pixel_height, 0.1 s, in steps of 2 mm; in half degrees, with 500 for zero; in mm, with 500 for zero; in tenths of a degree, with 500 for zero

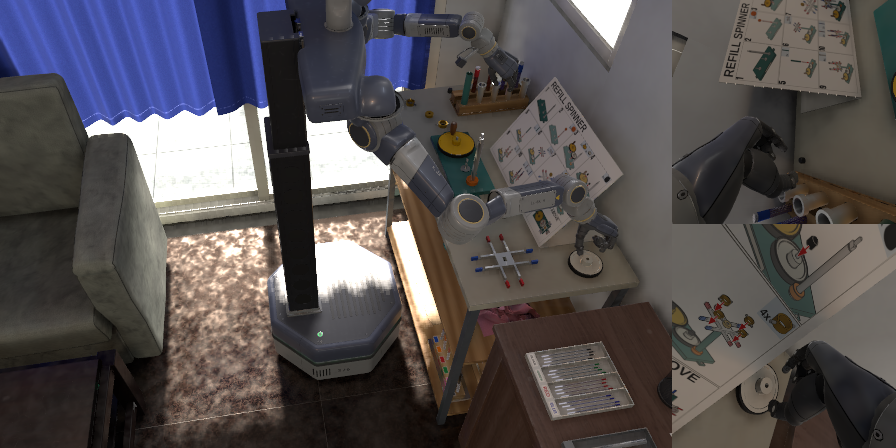R 659 1200 954, 3 97 -25, 99 1 15, 29, tips 15 17 124, 15 77 125, 6 44 75, -10 41 66, -22 39 59. L 525 1117 1570, 27 92 29, -74 0 68, 20, tips 15 -23 124, 15 -72 125, 6 -44 74, -10 -40 66, -21 -39 60. Base. Camera 2069, -1 75 66, 100 2 0

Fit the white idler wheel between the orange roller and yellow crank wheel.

R589252426499500499499t500500500i500500500m500500500r500500500l500500500 L510081477504512495499t500500500i500500500m500500500r500500499l500500500
